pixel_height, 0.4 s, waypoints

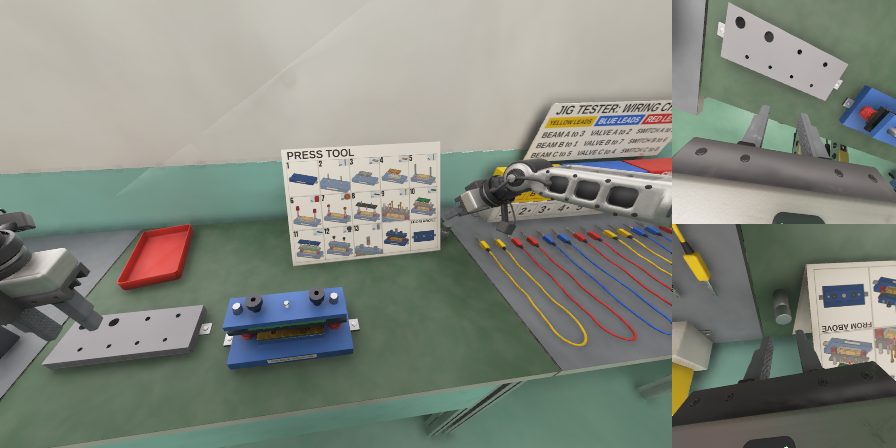R 335 380 522, -20 82 53, -94 0 -35, 33. L -381 320 167, 0 100 0, 96 0 29, 39. Base. Camera 478, 0 62 78, 100 0 0

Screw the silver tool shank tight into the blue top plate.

R451214088501498501500 L070324157 B500500500
